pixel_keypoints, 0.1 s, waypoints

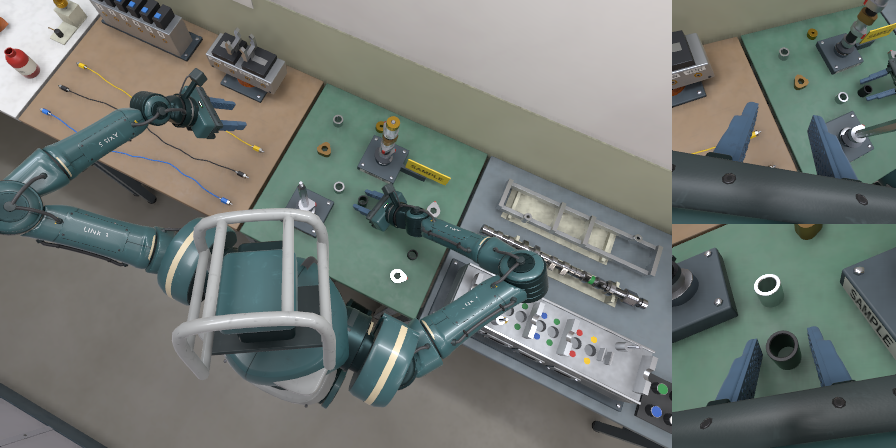R 80 -68 1198, -62 -31 72, 63 -75 21, 46. L -241 -258 981, 61 -14 78, 48 84 -23, 51. Base. Camera 1162, 0 -27 -96

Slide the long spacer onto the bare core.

R556482502 L354331500405355500392320500 B500500500
